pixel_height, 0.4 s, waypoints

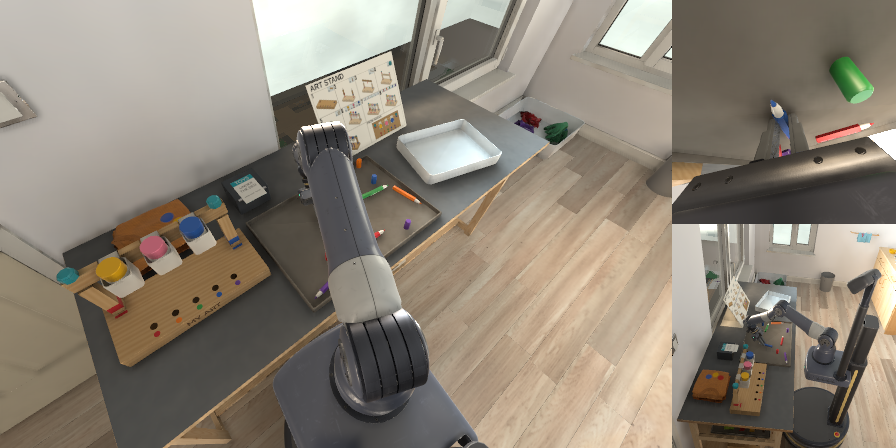R -36 762 583, 25 82 -52, 90 0 43, 16. Base. Camera 784, 0 80 60, 100 0 0

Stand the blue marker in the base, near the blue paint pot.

R321208098507503488492 B500500500
